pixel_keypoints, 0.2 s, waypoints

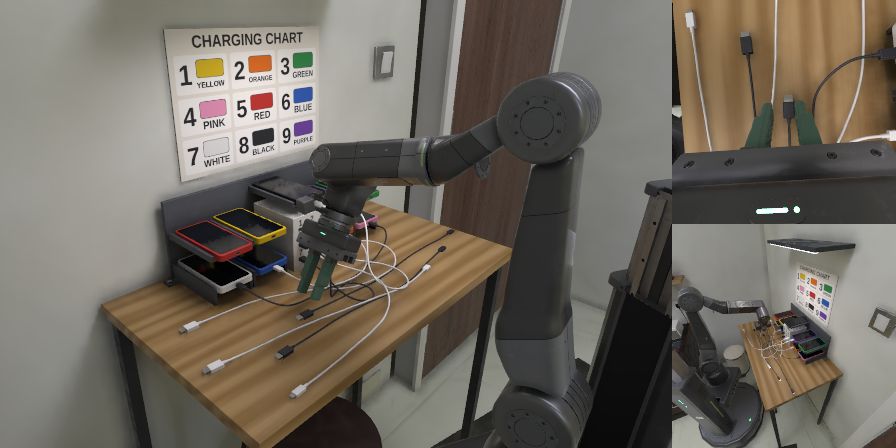R -47 121 893, -35 93 2, -73 -29 62, 24. Camera 1384, 2 -91 -41

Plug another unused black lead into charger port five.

R495515507481612507464598508
